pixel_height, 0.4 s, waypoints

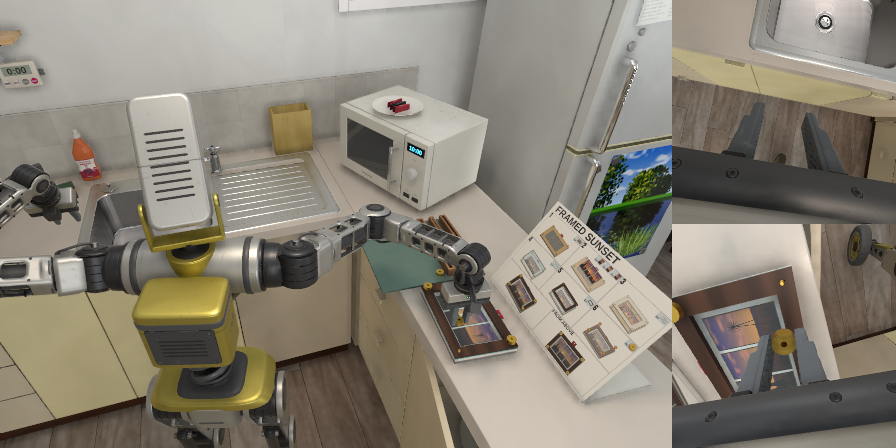R 309 904 781, 0 100 0, -98 0 -18, 24. L -744 722 990, -14 87 47, 96 0 28, 40. Base. Camera 1007, -1 60 80, 100 1 0

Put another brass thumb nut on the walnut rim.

R462333100500475500494 L066217285 B500500500
